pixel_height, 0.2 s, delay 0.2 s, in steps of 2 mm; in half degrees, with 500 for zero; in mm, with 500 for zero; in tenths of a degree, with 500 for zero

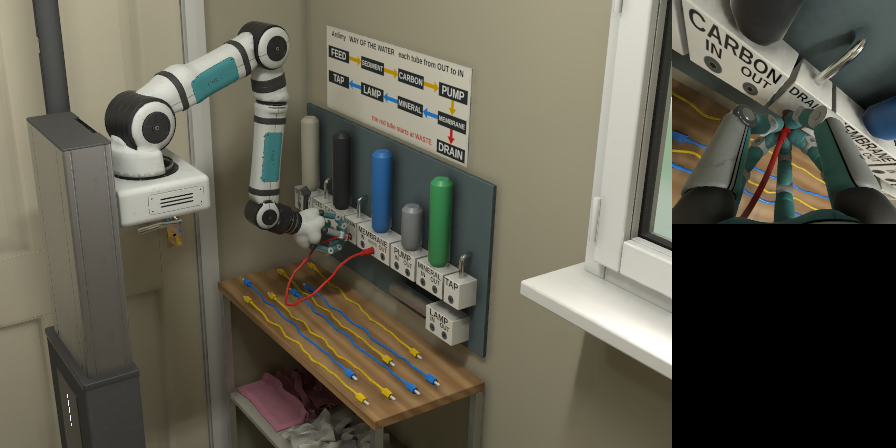R 6 955 2232, 76 47 46, 37 27 -89, 9, tips 0 -15 142, 15 -7 144, 7 9 141, -5 9 143, -12 -1 144. Base. Camera 1956, 0 38 93, 100 1 0

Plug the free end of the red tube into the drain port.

R341236502499500501506t500521484i466513468m482476475r519472470l536507467 B500500500
